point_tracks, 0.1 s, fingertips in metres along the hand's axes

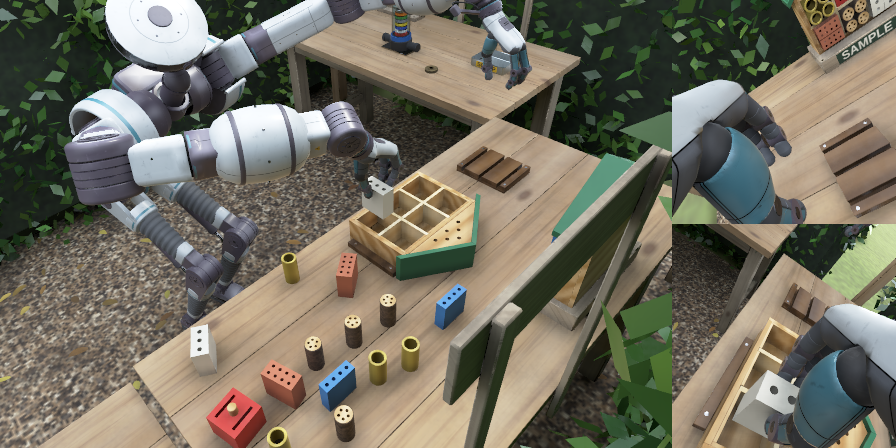R 97 -91 1222, 6 73 68, 74 -49 46, 30, tips 22 32 153, 29 82 155, 6 83 154. L 459 -409 1422, 8 73 68, -68 -46 57, 51, tips 21 -23 153, 30 -94 155, 6 -93 154. Camera 940, -7 -73 -68
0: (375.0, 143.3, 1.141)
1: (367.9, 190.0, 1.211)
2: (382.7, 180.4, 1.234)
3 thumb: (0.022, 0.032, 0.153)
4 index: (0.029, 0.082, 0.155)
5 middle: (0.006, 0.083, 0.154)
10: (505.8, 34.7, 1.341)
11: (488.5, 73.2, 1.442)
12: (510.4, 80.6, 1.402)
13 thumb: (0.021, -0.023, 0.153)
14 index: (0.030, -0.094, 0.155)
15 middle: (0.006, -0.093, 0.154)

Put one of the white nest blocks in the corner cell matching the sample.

0: (379.5, 141.2, 1.148)
1: (374.7, 186.2, 1.222)
2: (385.0, 179.4, 1.238)
3 thumb: (0.024, 0.054, 0.147)
4 index: (0.029, 0.068, 0.150)
5 middle: (0.006, 0.076, 0.152)
10: (505.5, 34.3, 1.340)
11: (488.3, 72.9, 1.442)
12: (510.2, 80.3, 1.401)
13 thumb: (0.021, -0.022, 0.153)
15 middle: (0.006, -0.094, 0.154)
